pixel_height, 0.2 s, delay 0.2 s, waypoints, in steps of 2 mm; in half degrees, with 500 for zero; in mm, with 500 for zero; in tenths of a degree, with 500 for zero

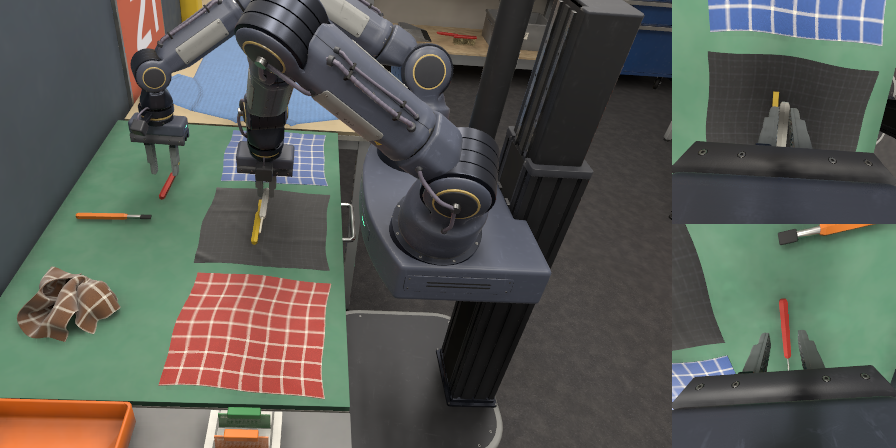R -329 645 994, 0 100 0, -100 0 2, 35. L -101 648 938, -2 97 26, 100 2 2, 13. Base. Camera 1443, 5 61 79, 100 -7 0

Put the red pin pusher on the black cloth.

R165172393 L265192393500500500487 B500501500
